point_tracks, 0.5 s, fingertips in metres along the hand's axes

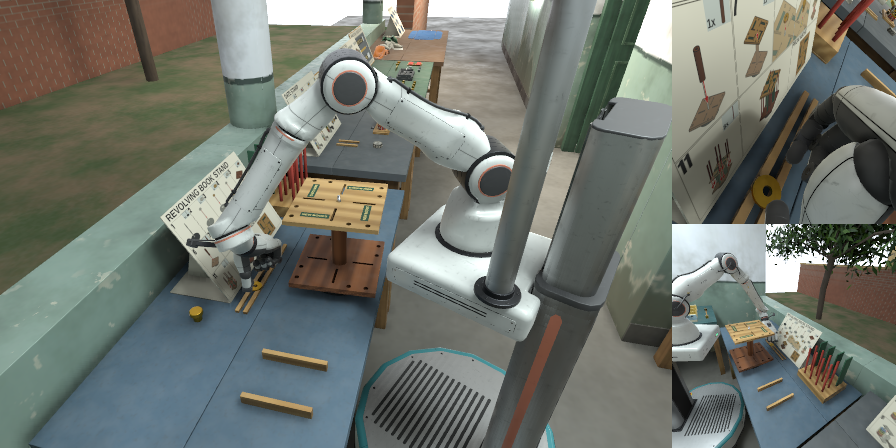R -230 157 1182, 2 83 55, 16 -55 82, 27, tips 23 33 155, 23 101 156, 9 62 105, -14 57 93, -30 56 85. Base. Camera 816, -1 -84 -55
0: (248.9, 243.9, 1.116)
1: (251.8, 283.3, 1.163)
2: (257.0, 272.5, 1.202)
3 thumb: (0.023, 0.033, 0.155)
4 index: (0.023, 0.101, 0.156)
5 middle: (0.009, 0.062, 0.105)
6 ring: (-0.014, 0.057, 0.093)
7 little: (-0.030, 0.056, 0.085)
base: (0.000, 0.000, 0.000)

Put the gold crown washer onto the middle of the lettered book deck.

0: (247.8, 248.1, 1.123)
1: (250.7, 287.0, 1.170)
2: (256.0, 276.2, 1.209)
5 middle: (0.009, 0.062, 0.104)
7 little: (-0.030, 0.056, 0.084)
